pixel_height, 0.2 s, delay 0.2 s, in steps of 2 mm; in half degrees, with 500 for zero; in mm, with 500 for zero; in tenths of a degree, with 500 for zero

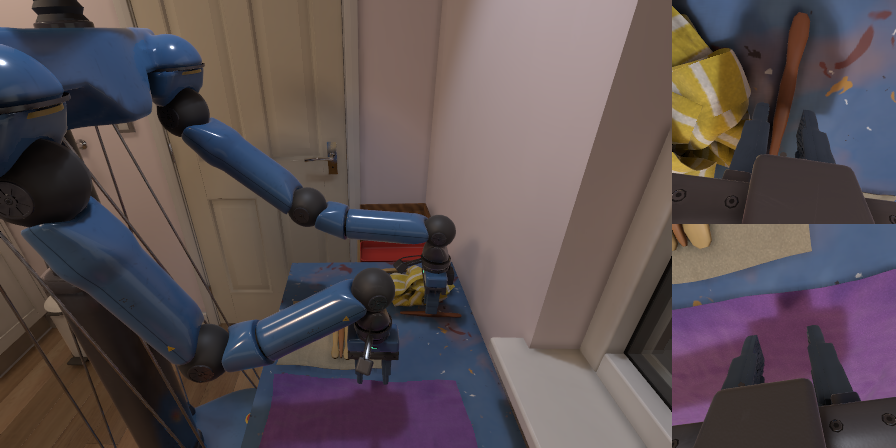R 46 620 478, 0 100 0, 100 0 -7, 40. L 218 643 704, 0 100 0, -12 0 -99, 27. Base. Camera 1504, -2 48 87, 100 5 0

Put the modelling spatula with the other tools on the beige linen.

R372374442 L429310419 B500500500
